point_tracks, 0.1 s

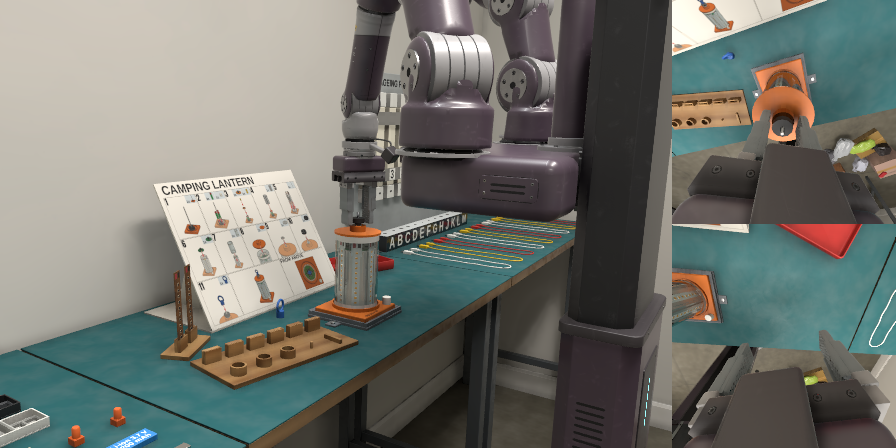R 193 -63 1428, -1 98 17, 33 -16 93, 94. L 43 -13 1231, -2 98 18, 87 -7 49, 38. Base. Camera 407, 2 -98 -18
0: (420.4, 143.7, 1.407)
1: (413.3, 198.9, 1.375)
2: (423.2, 193.1, 1.481)
10: (358.1, 156.3, 1.210)
11: (368.6, 215.6, 1.246)
12: (344.0, 217.6, 1.217)
base: (0.000, 0.000, 0.000)

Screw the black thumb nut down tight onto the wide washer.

0: (420.4, 143.7, 1.407)
1: (413.3, 199.0, 1.375)
2: (423.3, 193.1, 1.481)
10: (357.7, 156.2, 1.209)
11: (363.2, 214.8, 1.255)
12: (348.5, 218.5, 1.207)
